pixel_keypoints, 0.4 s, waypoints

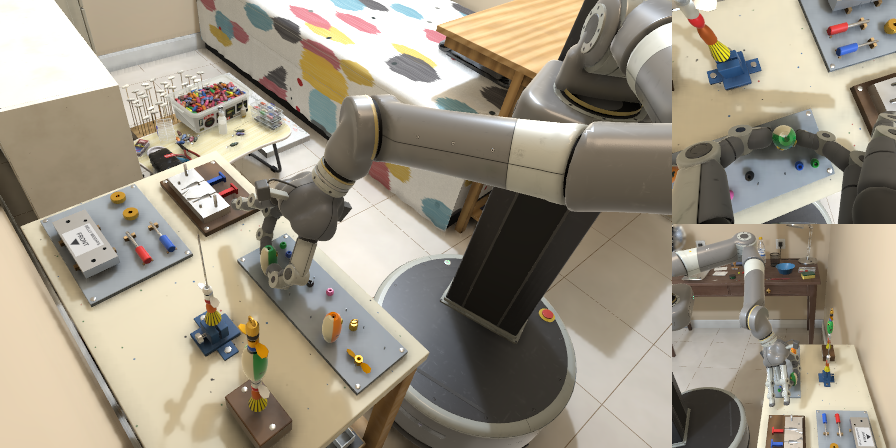R -111 62 753, -57 68 46, -34 -70 62, 25, tips 0 -26 158, 30 121 160, 0 23 160, -30 124 157. Base. Camera 623, 9 -70 -71

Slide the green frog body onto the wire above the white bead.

R471478498434569500427540496t500502499i500501499m500495498r500496503 B500500500
